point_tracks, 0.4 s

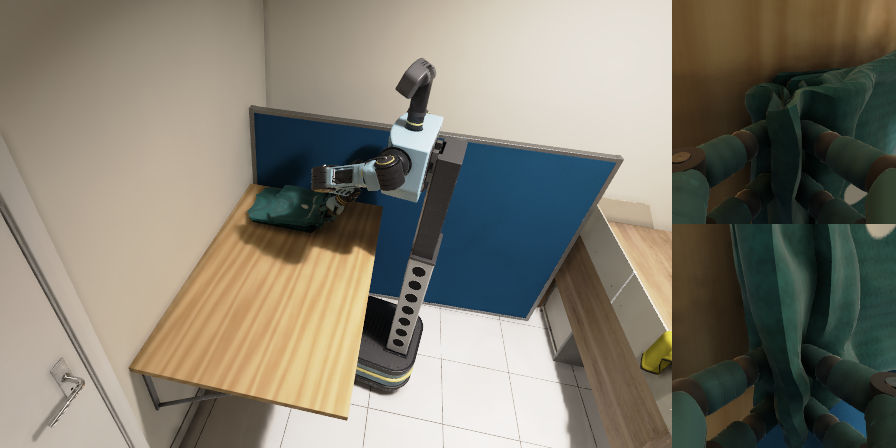R -31 -149 2072, -60 55 58, -78 -57 -26, 5, tips 18 -9 130, 19 13 130, -19 14 132, -19 -7 132. L -62 -32 1923, -60 55 58, -78 -58 -25, 5, tips 19 12 130, 19 -10 131, -19 -10 132, -19 11 131. Base. Camera 1259, 8 -78 -62
0: (343.3, 179.3, 2.003)
1: (330.8, 195.3, 2.075)
2: (327.0, 192.4, 2.069)
3: (0.018, -0.009, 0.130)
4: (0.019, 0.013, 0.130)
5: (-0.019, 0.014, 0.132)
6: (-0.019, -0.007, 0.132)
10: (337.1, 201.5, 1.854)
11: (319.7, 214.7, 1.920)
12: (323.9, 217.8, 1.927)
13: (0.019, 0.012, 0.130)
14: (0.019, -0.010, 0.131)
15: (-0.019, -0.010, 0.132)
16: (-0.019, 0.011, 0.131)
base: (0.000, 0.000, 0.000)

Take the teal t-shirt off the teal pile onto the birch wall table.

0: (340.4, 170.3, 1.974)
1: (327.8, 186.8, 2.046)
2: (324.7, 184.5, 2.041)
3: (0.018, 0.019, 0.112)
4: (0.019, -0.027, 0.100)
5: (-0.019, -0.030, 0.098)
6: (-0.019, 0.034, 0.096)
10: (333.0, 191.7, 1.826)
11: (316.4, 206.3, 1.893)
12: (319.8, 208.7, 1.898)
13: (0.019, -0.017, 0.112)
14: (0.019, 0.031, 0.098)
15: (-0.019, 0.032, 0.096)
16: (-0.019, -0.031, 0.098)
